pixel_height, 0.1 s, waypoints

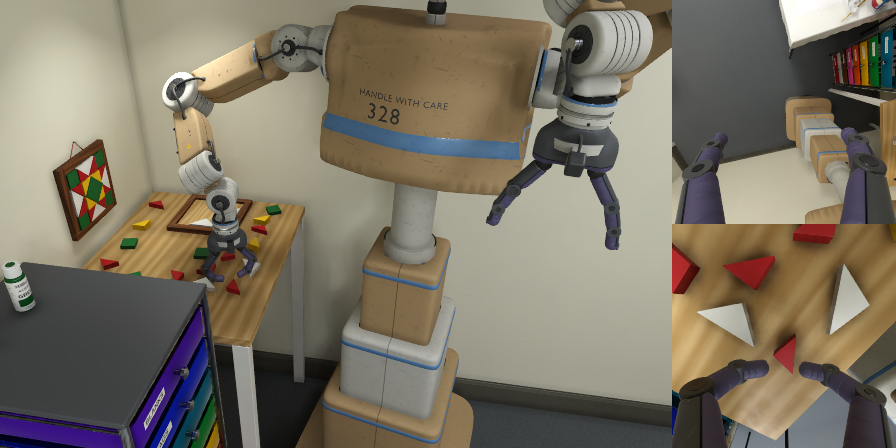R -239 805 1026, 0 100 0, 91 0 41, 30, tips 0 -24 130, 0 23 131. L 294 360 582, 0 100 0, -93 0 36, 126, tips 0 75 146, 0 -74 147. Base. Camera 840, 1 53 85, 100 -3 0

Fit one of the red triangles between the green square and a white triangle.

R231282023t500500500i500500500 L551226480500500500500 B500500500
